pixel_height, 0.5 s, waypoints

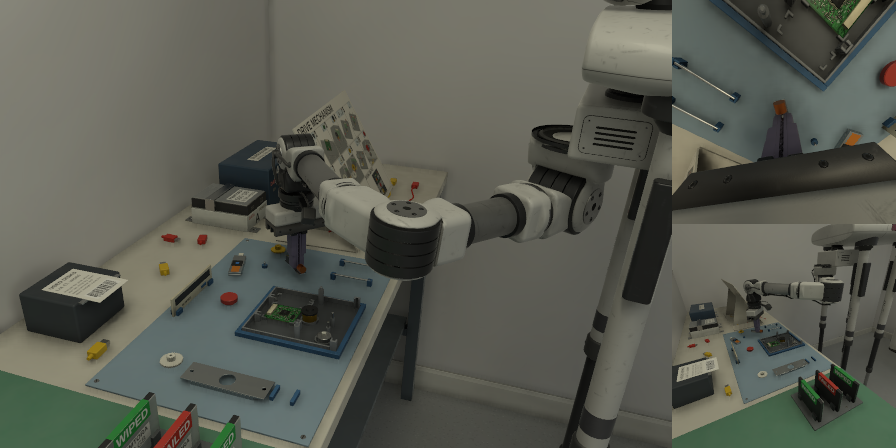R -64 547 1010, -1 100 0, -86 -1 -51, 2. Base. Camera 584, 1 42 91, 100 -3 0

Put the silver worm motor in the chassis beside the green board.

R294261053499604500498
